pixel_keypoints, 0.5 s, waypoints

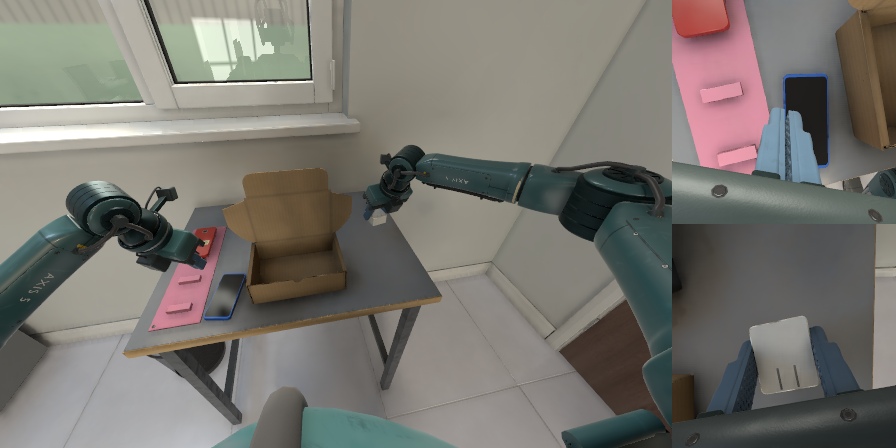R 113 -30 675, -18 47 87, 92 -23 32, 43. L -294 83 499, 9 50 86, 97 14 -19, 2. Base. Camera 1185, 0 -79 -62

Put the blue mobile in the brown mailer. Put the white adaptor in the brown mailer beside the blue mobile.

R560448470532491468547482473 L326526503379566496352559506 B500500500
